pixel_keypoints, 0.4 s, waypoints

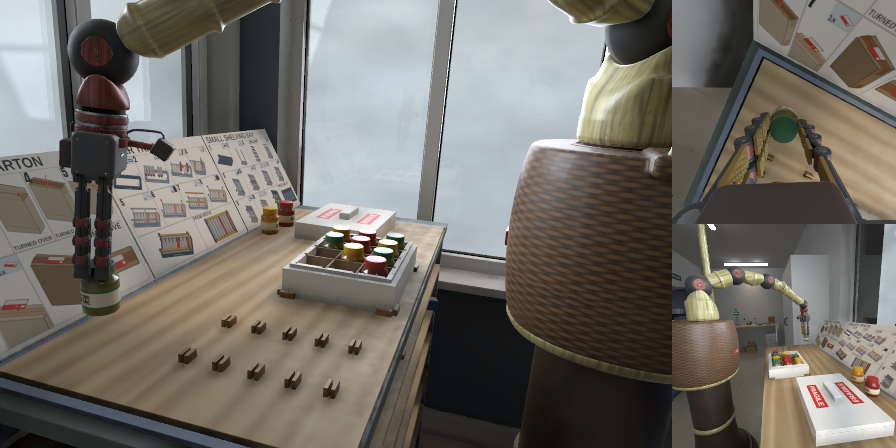R -337 48 687, -15 96 24, -21 -26 94, 40. Base. Camera 395, 6 -97 -26

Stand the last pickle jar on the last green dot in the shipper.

R310369539304498545310484532 B500500500
